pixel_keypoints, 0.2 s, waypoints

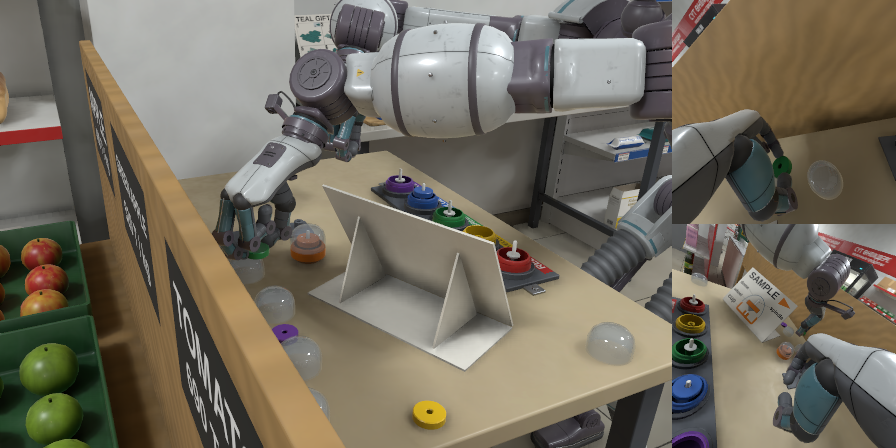R 19 -117 1139, -4 94 34, -31 31 -90, 5, tips 24 40 133, 27 77 135, 9 55 92. L -111 42 882, -4 92 39, 61 -28 74, 16, tips 25 -33 133, 26 -82 136, 9 -55 79. Base. Camera 477, 1 -90 -43

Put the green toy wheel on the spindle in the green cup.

R494307481493406482488411481t500500500i500500500m500500500 L448392536453507528441512543t501487496i502513494m500500500 B500500500
